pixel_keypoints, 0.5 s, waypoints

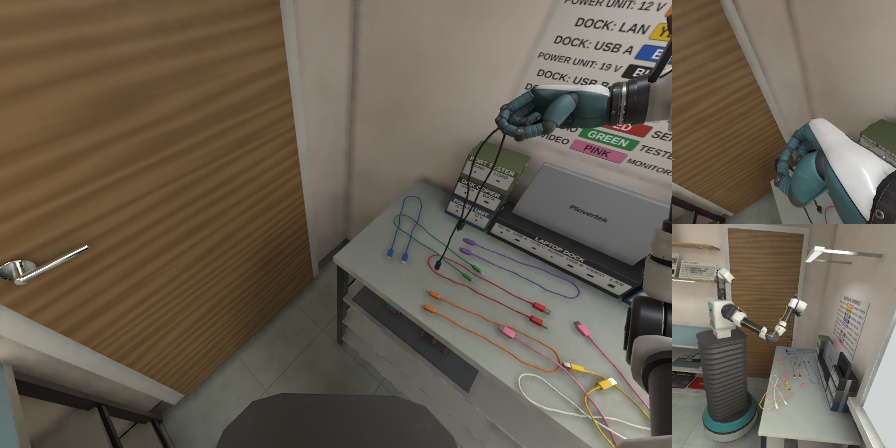R 283 -159 458, -81 47 36, -12 -72 68, 0, tips 18 39 107, 19 50 108, 7 45 63, -10 43 56, -22 42 51. Base. Head 1 46. Camera 1499, 0 -68 -73

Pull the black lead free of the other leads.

R738294500t503522484i505481484m500500500r500500500l500500500 B500500500 E407499
